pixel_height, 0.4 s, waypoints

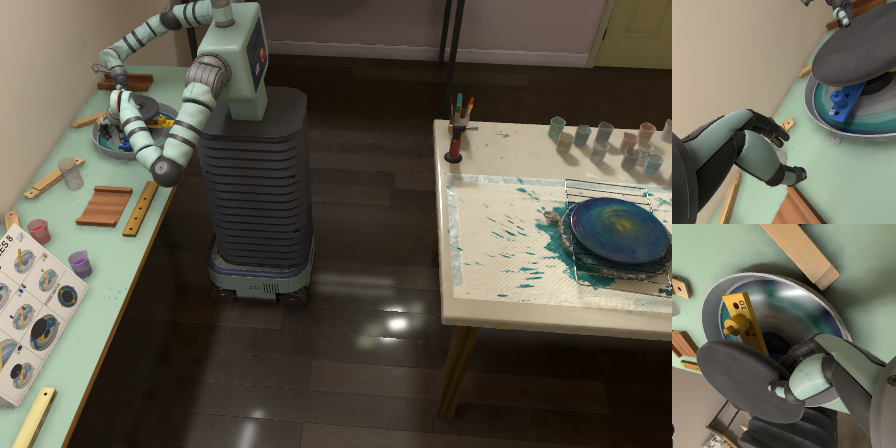R -801 1270 1943, 50 -3 -87, 4 100 -1, 8, tips 13 26 104, 18 47 104, 4 48 104. L -751 1214 1628, -1 100 0, 91 1 -42, 41, tips 12 -13 105, 17 -66 105, 3 -66 105. Base. Camera 1376, 0 71 71, 100 0 0

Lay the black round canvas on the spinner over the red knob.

R127102094500500500492t502525489i499490496m500496499 L114137162500500500501t500500500i500500500m500500500 B500500500
